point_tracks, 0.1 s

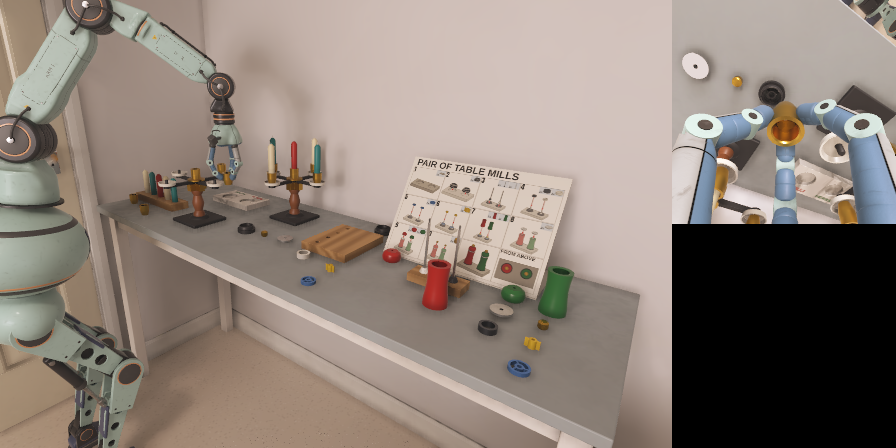R -322 -147 1220, -1 94 33, -79 -21 57, 22, tips 0 -18 145, 18 10 145, -15 10 145. Base. Camera 475, 3 -94 -33
0: (224.3, 133.1, 1.180)
1: (231.9, 174.8, 1.207)
2: (222.9, 172.8, 1.232)
3: (0.000, -0.018, 0.145)
4: (0.018, 0.010, 0.145)
5: (-0.015, 0.010, 0.145)
base: (0.000, 0.000, 0.000)

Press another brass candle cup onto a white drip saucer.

0: (211.9, 120.0, 1.207)
1: (219.8, 161.3, 1.233)
2: (210.2, 159.3, 1.260)
3: (0.000, 0.015, 0.123)
4: (-0.021, -0.013, 0.110)
5: (0.021, -0.014, 0.111)
